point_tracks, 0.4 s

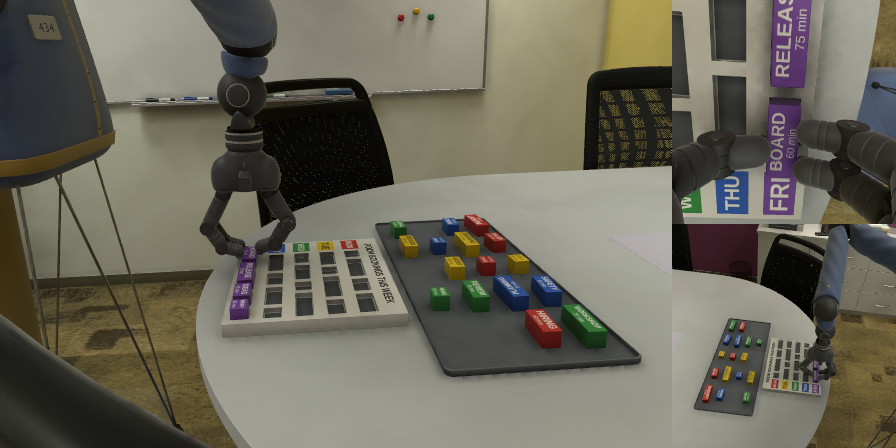R -147 48 956, 0 96 29, -100 2 -7, 16, tips 0 -21 159, 15 18 160, -15 18 160. Base. Camera 359, -3 -96 -29
0: (245.2, 182.2, 0.921)
1: (259.2, 250.9, 0.957)
2: (237.7, 251.4, 0.954)
3: (0.000, -0.021, 0.159)
4: (0.015, 0.018, 0.160)
5: (-0.015, 0.018, 0.160)
base: (0.000, 0.000, 0.000)

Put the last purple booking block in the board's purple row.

0: (245.1, 182.4, 0.921)
1: (259.2, 251.1, 0.957)
2: (237.3, 251.6, 0.954)
3: (0.000, -0.022, 0.159)
4: (0.015, 0.019, 0.160)
5: (-0.015, 0.019, 0.160)
